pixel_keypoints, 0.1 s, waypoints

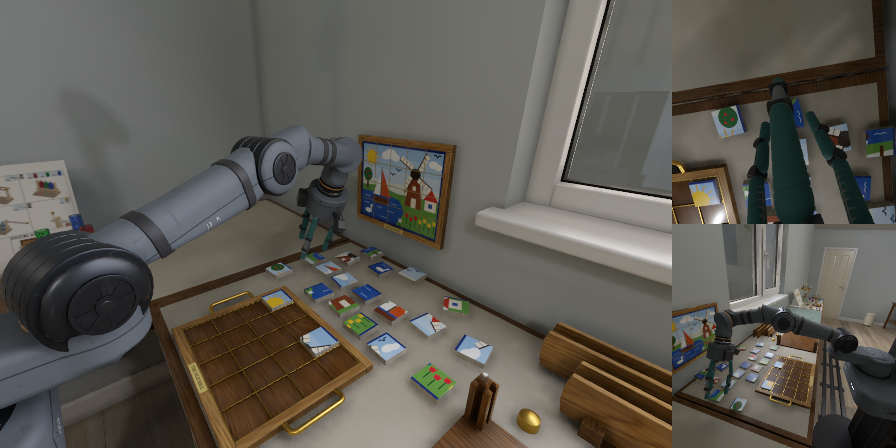R -72 59 892, -29 72 63, 35 -53 77, 70. Base. Camera 431, -1 -93 -37

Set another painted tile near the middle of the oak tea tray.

R485488503468547508480522500 B500500500
